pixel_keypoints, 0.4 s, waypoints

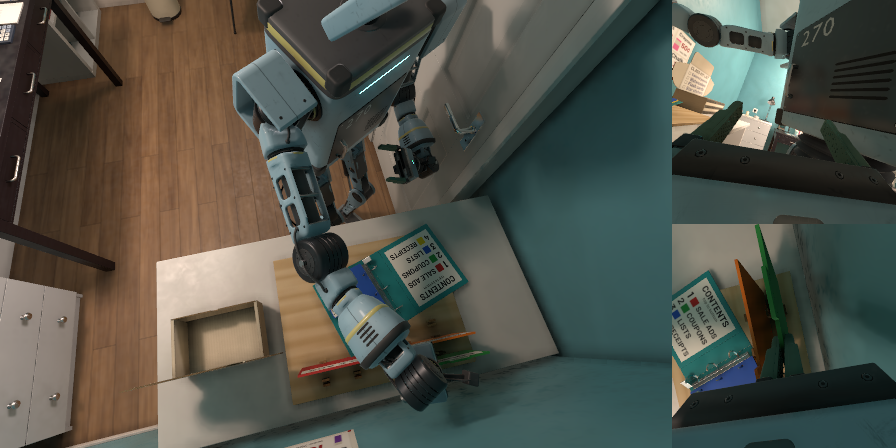R 235 340 730, 40 26 88, 20 91 -36, 4. L 171 -207 1025, -82 4 -57, -20 -95 23, 110. Base. Camera 1795, 2 -37 -93

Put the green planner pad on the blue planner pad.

R573709278595695291597709292 L573412500 B500500500
